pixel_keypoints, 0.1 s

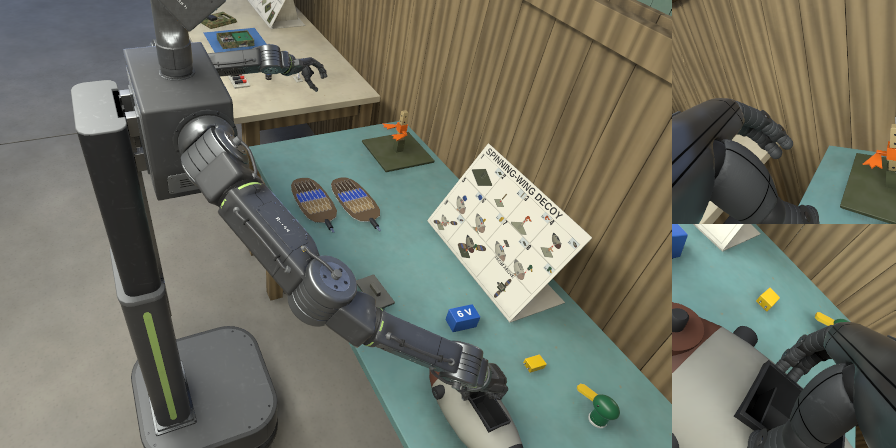R 301 352 1106, -6 74 67, 92 -22 32, 50, tips 13 7 104, 20 70 105, 5 70 105, -8 34 56, -18 32 49. L -53 -458 1689, 55 60 58, -36 80 -48, 50, tips 12 -7 104, 20 -70 105, 6 -70 105, -8 -34 55, -18 -33 50. Base. Camera 1888, 8 -74 -67

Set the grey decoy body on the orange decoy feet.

R655700500630754502650741497t502525496i499490499m500491498r500500497l500501498 L461243500479296501486277498t500500500i500500500r500500500l500500500 B500500500
